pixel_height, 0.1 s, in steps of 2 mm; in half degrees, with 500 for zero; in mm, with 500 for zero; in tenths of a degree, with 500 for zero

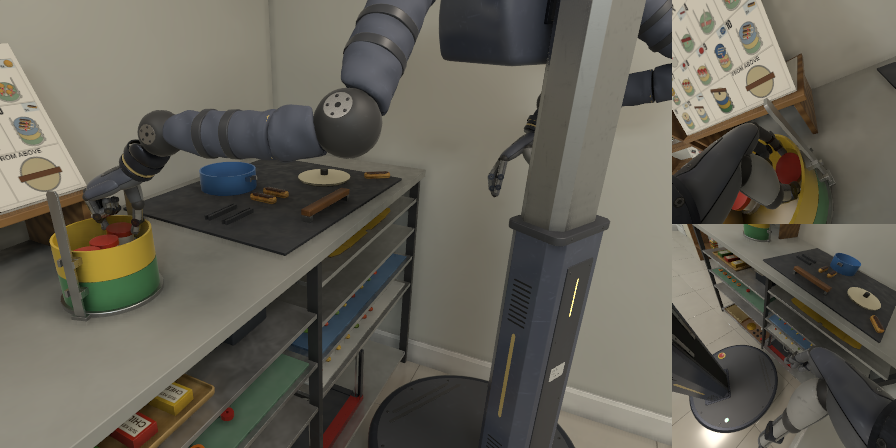R 458 374 1129, 15 92 -36, -97 21 12, 96, tips 15 -12 123, 21 106 124, 4 106 125, -13 107 122, -28 104 102. L -396 342 808, -9 99 12, 99 11 -10, 27, tips 15 -18 125, 15 -74 125, 7 -45 63, -11 -43 56, -22 -42 51. Base. Camera 1253, 0 39 92, 100 0 0

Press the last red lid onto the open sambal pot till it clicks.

R519187440t500500500i500500500m500500500r500500500l500500500 L118225455499500493485t501488498i501512498m500500500r500500500l501501501 B500500500
